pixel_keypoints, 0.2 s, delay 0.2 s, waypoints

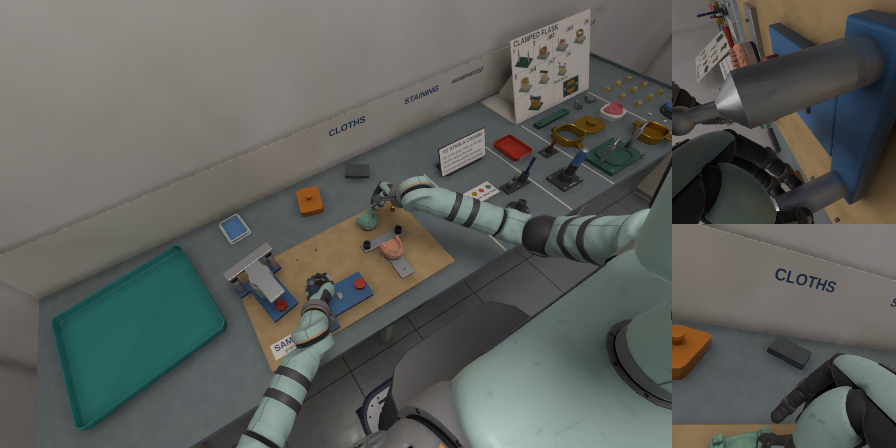R 110 -58 929, -40 53 74, 1 -81 59, 5, tips 13 27 104, 13 52 105, 6 37 62. L -63 160 834, -52 -17 84, -74 57 -35, 15, tips 15 -26 103, 20 -54 106, 3 -53 106. Base. Camera 827, -8 -59 -80

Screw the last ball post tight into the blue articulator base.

R558431500536476498536463503t499500500i500500500m500500500 L499613501469596500481580503t500503500i499497500m498496500 B500500500
